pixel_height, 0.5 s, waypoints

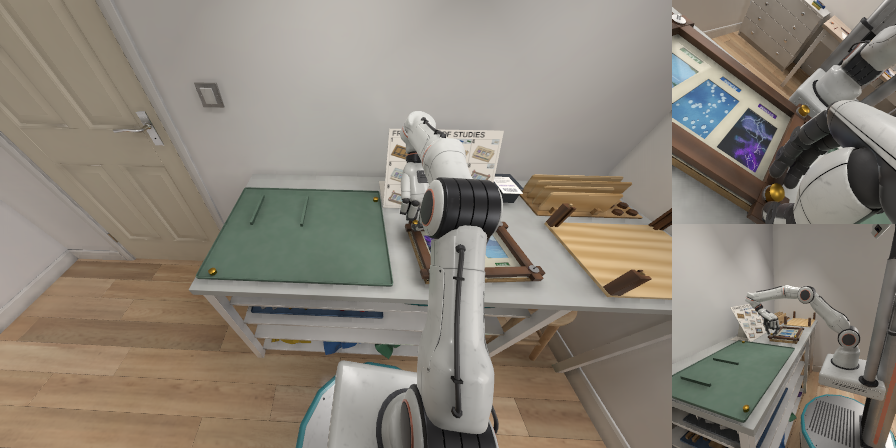R 277 536 551, 1 100 -1, 4 -1 -100, 27, tips 21 42 177, 33 92 178, 9 90 178, -14 59 90, -31 58 80. Base. Camera 609, 0 71 70, 100 0 0

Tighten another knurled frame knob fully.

R415219072499414501499t500501500i500498500m500500500r500498503l501499504 B500500500
